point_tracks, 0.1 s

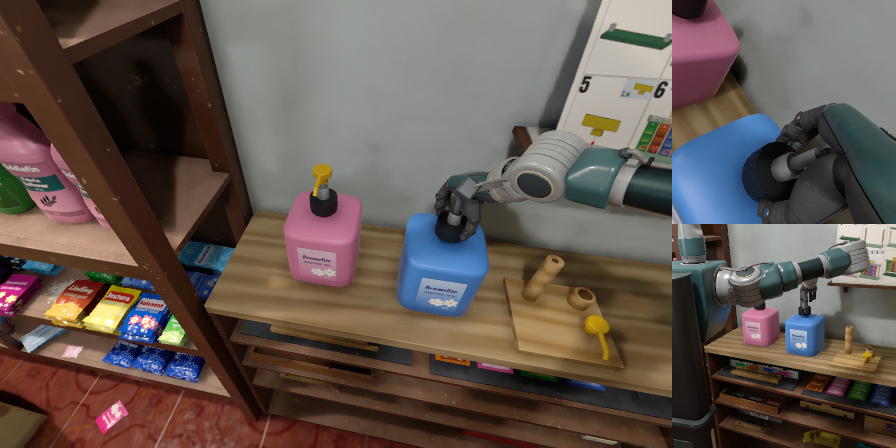R 227 -4 625, 0 70 71, -31 -68 67, 54, tips 15 11 124, 24 80 126, 6 80 126, -9 40 65, -21 39 60. Base. Camera 651, 0 -71 -71
0: (471.7, 169.9, 0.539)
1: (464.0, 234.4, 0.600)
2: (442.6, 208.6, 0.649)
3: (0.015, 0.011, 0.124)
4: (0.024, 0.080, 0.126)
5: (0.006, 0.080, 0.126)
6: (-0.009, 0.040, 0.065)
7: (-0.021, 0.039, 0.060)
base: (0.000, 0.000, 0.000)

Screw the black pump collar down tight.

0: (471.1, 170.1, 0.540)
1: (459.0, 232.5, 0.604)
2: (446.3, 211.3, 0.645)
3: (0.015, 0.017, 0.124)
4: (0.024, 0.078, 0.126)
5: (0.006, 0.078, 0.126)
6: (-0.009, 0.040, 0.066)
